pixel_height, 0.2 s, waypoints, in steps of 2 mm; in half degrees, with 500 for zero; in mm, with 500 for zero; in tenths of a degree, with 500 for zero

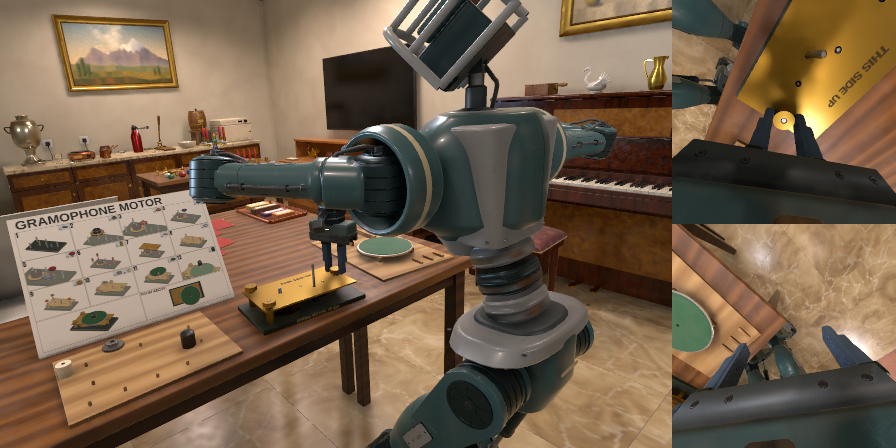R 391 297 1227, 0 100 0, 100 0 7, 101. L -27 403 990, 0 100 0, -84 0 55, 29. Base. Camera 1272, -2 28 96, 100 6 0

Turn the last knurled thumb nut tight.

R475194488 L334266435500463500504 B500500500
